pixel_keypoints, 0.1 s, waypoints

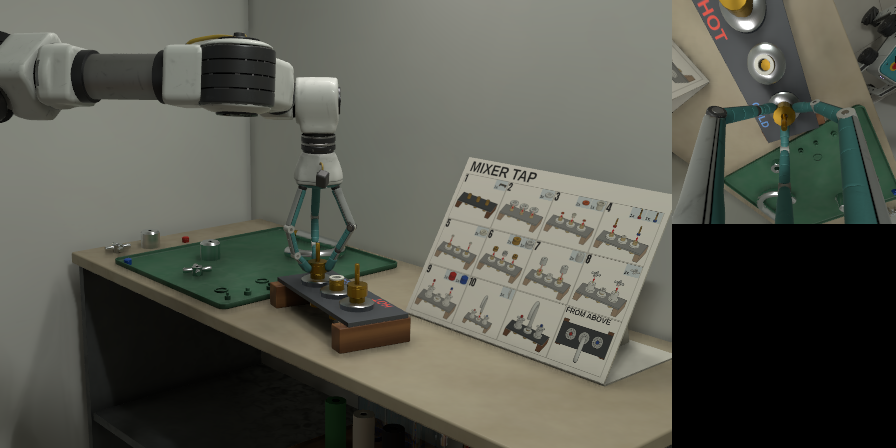R -32 72 1775, -1 97 24, -91 -10 39, 27, tips 0 -19 198, 17 11 198, -17 11 199. Base. Camera 571, 1 -97 -24

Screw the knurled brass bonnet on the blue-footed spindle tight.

R481459500484562497478555503t500521493i472482487m528482487 B500500500
